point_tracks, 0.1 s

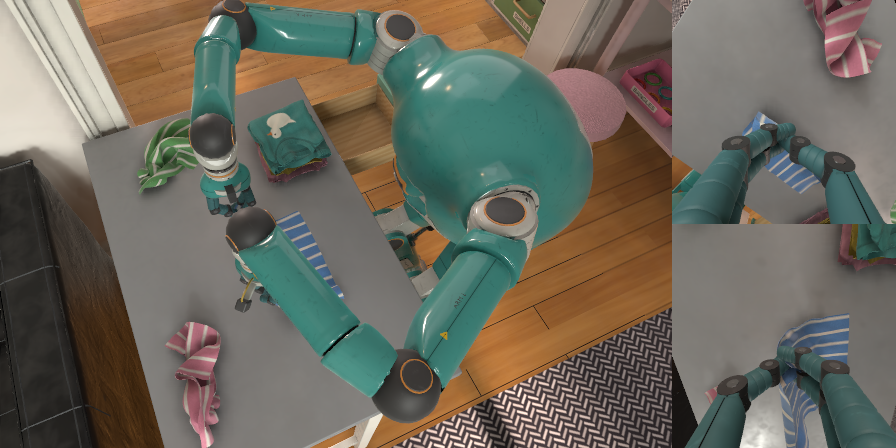R -201 -25 1045, -2 49 87, 92 -34 21, 0, tips 0 -2 145, 12 1 145, -12 4 148. L -123 126 963, -1 49 87, -93 -33 18, 0, tips 0 3 143, 12 4 143, -12 -5 148. Base. Camera 1740, 2 -50 -87
0: (223.4, 176.0, 0.941)
1: (228.8, 212.3, 1.043)
2: (238.4, 208.9, 1.048)
3: (0.000, -0.002, 0.145)
4: (0.012, 0.001, 0.145)
5: (-0.012, 0.004, 0.148)
10: (259.7, 264.1, 0.858)
11: (262.4, 289.9, 0.964)
12: (272.4, 293.8, 0.961)
13: (0.000, 0.003, 0.143)
14: (0.012, 0.004, 0.143)
15: (-0.012, -0.005, 0.148)
base: (0.000, 0.000, 0.000)

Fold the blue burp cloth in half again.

0: (212.4, 184.0, 0.948)
1: (218.5, 219.3, 1.050)
2: (228.1, 215.9, 1.054)
3: (0.000, 0.022, 0.130)
4: (0.012, -0.015, 0.136)
5: (-0.012, -0.018, 0.136)
10: (248.0, 272.5, 0.864)
11: (251.8, 297.4, 0.971)
12: (261.6, 301.3, 0.967)
13: (0.000, -0.018, 0.131)
14: (0.012, 0.014, 0.137)
15: (-0.012, 0.017, 0.136)
